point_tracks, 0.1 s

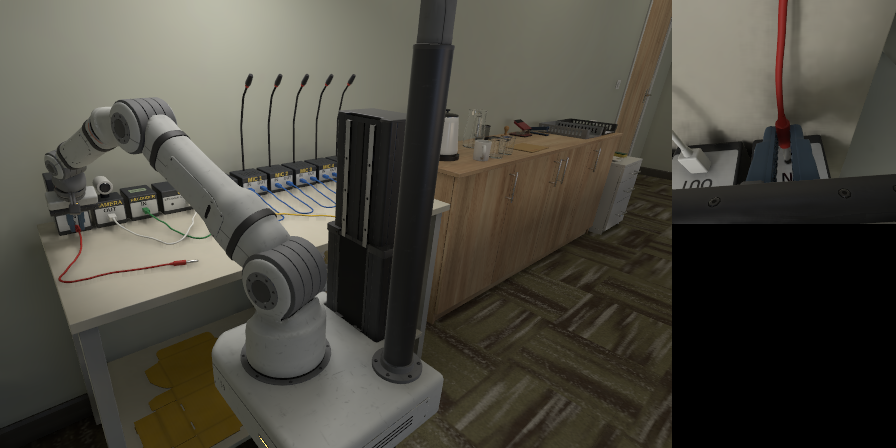R -730 5 1125, -30 70 65, -78 21 -59, 11. Base. Camera 1301, 3 -92 -38
0: (70.4, 193.0, 1.048)
1: (82.3, 223.7, 1.135)
2: (69.4, 226.1, 1.116)
base: (0.000, 0.000, 0.000)

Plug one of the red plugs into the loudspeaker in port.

0: (69.9, 191.9, 1.054)
1: (79.4, 222.8, 1.138)
2: (71.2, 224.3, 1.126)
